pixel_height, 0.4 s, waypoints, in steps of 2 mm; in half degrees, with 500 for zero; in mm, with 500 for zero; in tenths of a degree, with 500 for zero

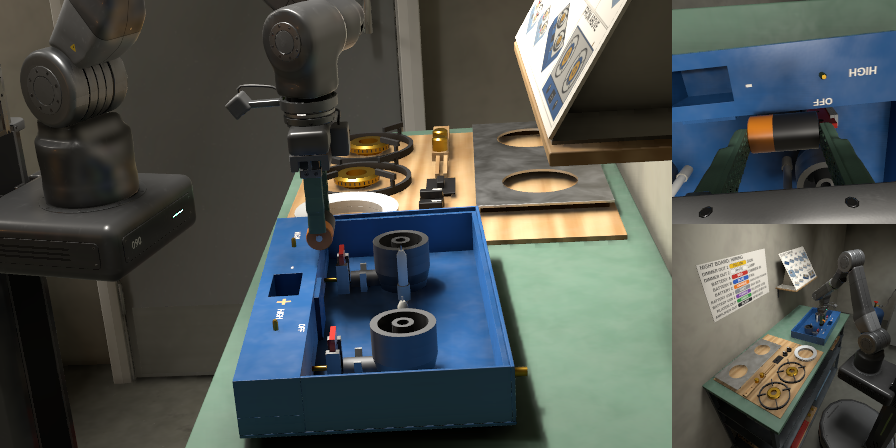R -60 460 1317, 0 100 1, 6 -1 100, 58. Base. Camera 1416, -3 34 94, 100 8 0

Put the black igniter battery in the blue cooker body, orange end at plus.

R284240475499499500490 B500500500
